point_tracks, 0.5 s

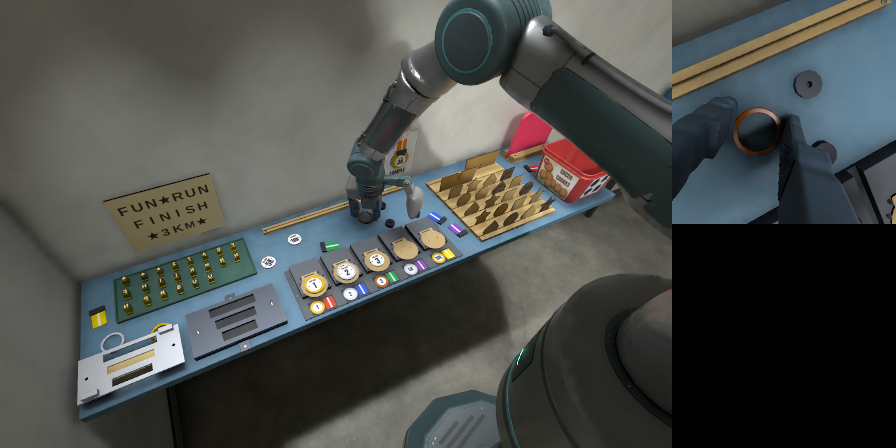R 108 -28 1009, 16 48 86, 96 14 -26, 44. Base. Camera 733, 0 -68 -73
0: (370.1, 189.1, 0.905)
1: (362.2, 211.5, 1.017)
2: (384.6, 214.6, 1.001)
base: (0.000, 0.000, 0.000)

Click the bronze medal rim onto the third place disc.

0: (371.7, 188.5, 0.864)
1: (366.2, 212.4, 0.975)
2: (386.6, 217.3, 0.955)
